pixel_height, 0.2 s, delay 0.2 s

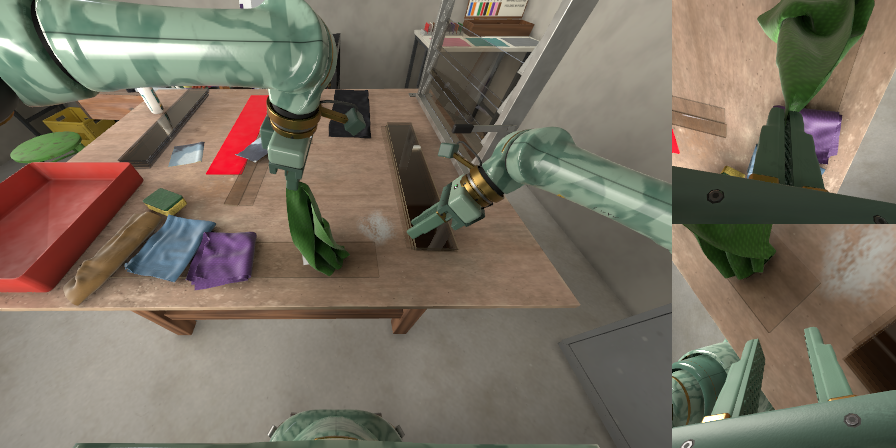R 166 366 299, -57 82 3, 45 28 85, 34. L -78 272 330, -17 97 16, -12 14 -98, 2. Base. Head 0 50. Camera 498, 0 77 64, 100 0 0

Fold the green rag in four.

R416217148514485511503 L300154274506501500498 B500500500
